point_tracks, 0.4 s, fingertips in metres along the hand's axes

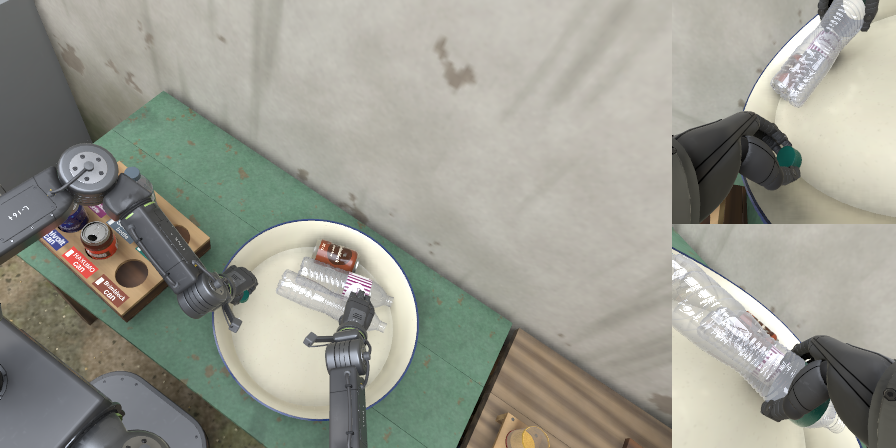R 29 203 1091, -9 22 97, 37 -90 24, 51, tips 14 8 105, 17 72 106, 3 71 105, -10 71 102, -23 76 91. L -213 162 1080, -18 48 86, -60 64 -48, 23, tips 13 -22 104, 18 -57 106, 3 -57 106, -11 -51 102, -24 -53 92. Base. Camera 1119, 18 -48 -86
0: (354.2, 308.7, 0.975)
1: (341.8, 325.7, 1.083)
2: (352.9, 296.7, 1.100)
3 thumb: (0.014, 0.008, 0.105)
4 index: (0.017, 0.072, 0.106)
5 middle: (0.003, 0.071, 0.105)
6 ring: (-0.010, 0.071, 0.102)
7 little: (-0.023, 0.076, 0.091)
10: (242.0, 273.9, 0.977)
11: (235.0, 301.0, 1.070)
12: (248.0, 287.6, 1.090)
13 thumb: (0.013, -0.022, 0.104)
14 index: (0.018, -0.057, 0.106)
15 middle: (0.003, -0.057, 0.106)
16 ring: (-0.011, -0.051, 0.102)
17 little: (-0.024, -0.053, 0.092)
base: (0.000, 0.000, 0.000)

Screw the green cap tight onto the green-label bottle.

0: (335.0, 291.0, 0.929)
1: (340.3, 306.8, 1.040)
2: (343.3, 281.4, 1.050)
3 thumb: (0.010, 0.032, 0.102)
4 index: (0.017, 0.062, 0.106)
5 middle: (0.004, 0.063, 0.103)
6 ring: (-0.010, 0.066, 0.102)
7 little: (-0.022, 0.075, 0.092)
10: (222.7, 217.7, 0.928)
11: (216.8, 252.9, 1.017)
12: (225.4, 244.6, 1.033)
13 thumb: (0.015, -0.048, 0.094)
14 index: (0.017, -0.040, 0.100)
15 middle: (0.004, -0.047, 0.102)
17 little: (-0.023, -0.053, 0.092)
